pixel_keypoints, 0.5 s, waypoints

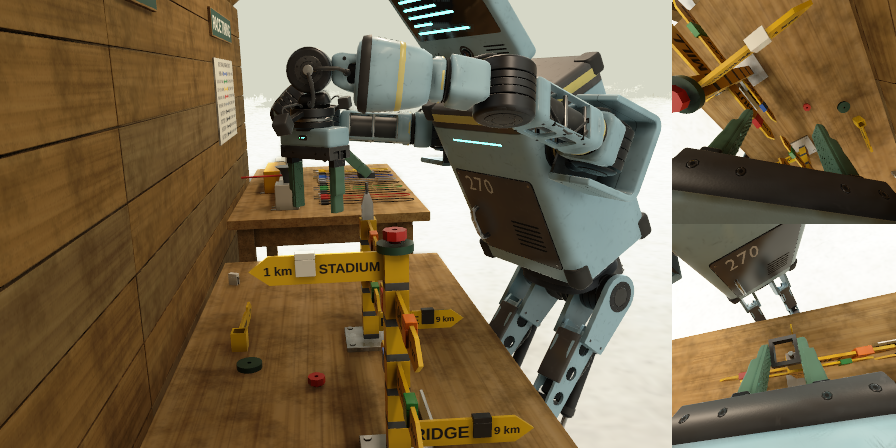R 62 -120 1368, 74 64 19, 6 23 -97, 35. L -31 -36 1000, 4 97 23, -73 -13 67, 78. Base. Camera 610, -4 -97 -23

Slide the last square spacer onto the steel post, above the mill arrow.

R487388502527438499528444504 L477355500 B500500500
